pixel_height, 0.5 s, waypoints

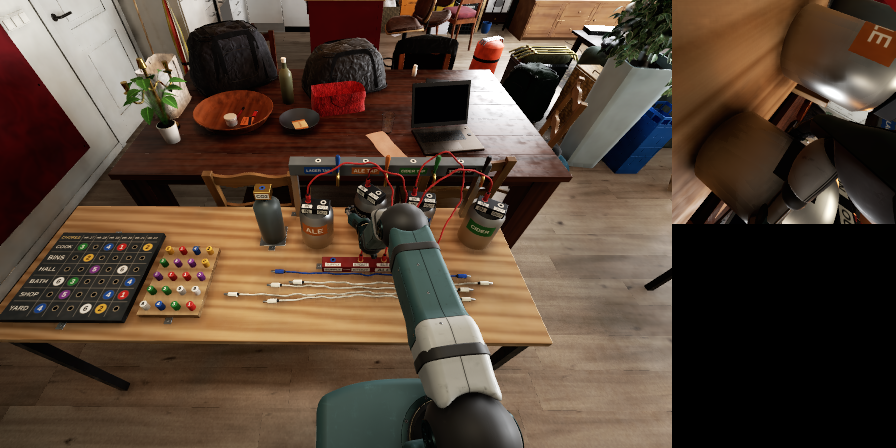R 120 856 789, 51 34 79, -86 13 50, 96, tips 15 -15 120, 22 110 122, 4 112 123. Base. Camera 949, 0 76 65, 100 0 0

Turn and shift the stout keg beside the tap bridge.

R367212091501501500499t499497498i500503498m500503498 B500500500
